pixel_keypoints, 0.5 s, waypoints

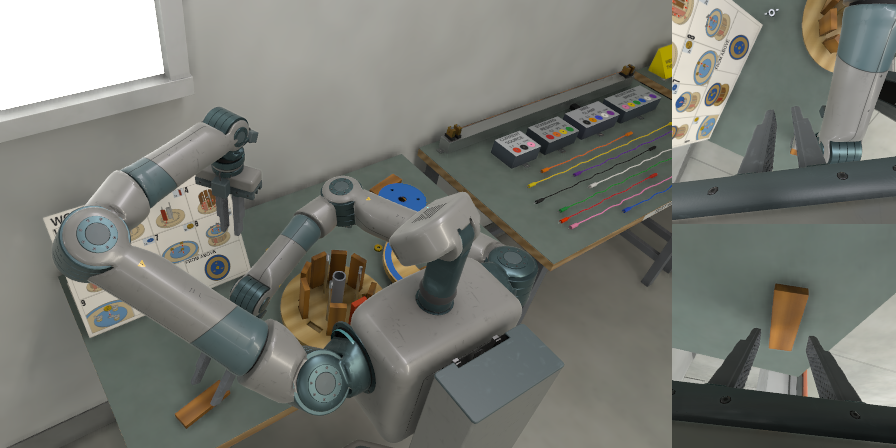R -294 376 1322, -43 86 29, 73 52 -46, 62. L -230 6 1280, -8 72 69, 95 27 -18, 22. Base. Camera 2115, 8 -72 -69

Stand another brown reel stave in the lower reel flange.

R392695522363738521384773521 L394441500 B500500500
